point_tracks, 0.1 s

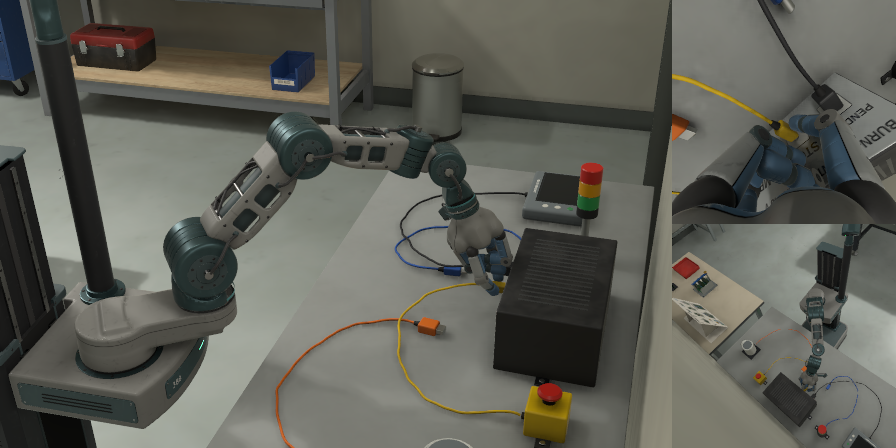R 309 110 1765, 41 84 35, 85 -21 -48, 0, tips 0 22 128, 22 0 158, 0 -18 95, -22 0 158. Base. Camera 1902, -4 -86 -50
0: (471.6, 227.8, 1.723)
1: (488.9, 280.4, 1.770)
2: (498.5, 278.6, 1.760)
3: (0.000, 0.022, 0.128)
4: (0.022, 0.000, 0.158)
5: (0.000, -0.018, 0.095)
6: (-0.022, 0.000, 0.158)
base: (0.000, 0.000, 0.000)

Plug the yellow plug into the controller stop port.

0: (468.9, 228.5, 1.725)
1: (486.3, 281.0, 1.772)
2: (495.8, 279.1, 1.763)
3: (0.000, 0.028, 0.120)
5: (0.000, -0.023, 0.095)
